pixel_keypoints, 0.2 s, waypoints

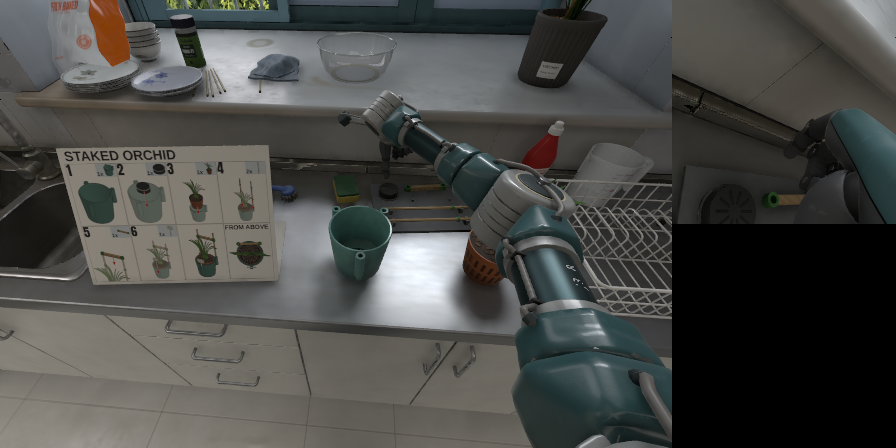R 153 -164 804, 12 69 72, 41 -69 59, 49, tips 15 3 124, 16 90 125, 6 43 75, -10 40 66, -21 39 59. Base. Head -15 46. Camera 581, 0 -69 -72

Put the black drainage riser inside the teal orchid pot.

R554370534549438532557416530t500500500i500500500m500500500r500500500l500500500
